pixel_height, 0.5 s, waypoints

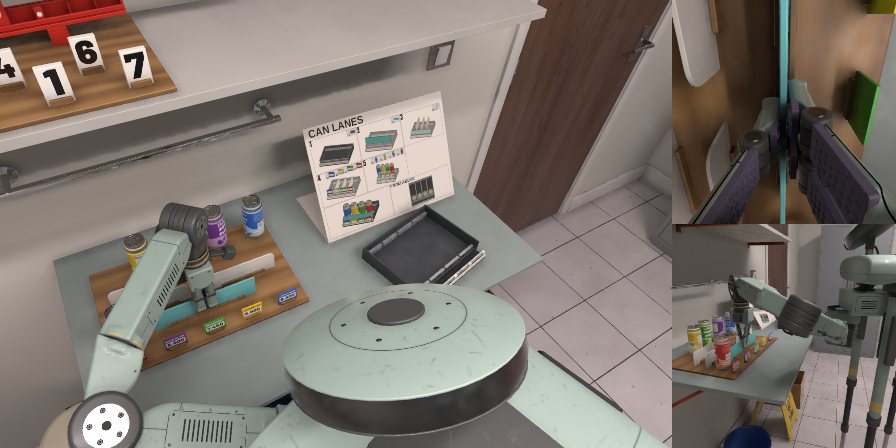R -250 901 620, 1 100 0, 48 -1 -88, 3. Base. Camera 948, 3 72 69, 100 -4 0

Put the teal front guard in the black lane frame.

R206291074500500500497
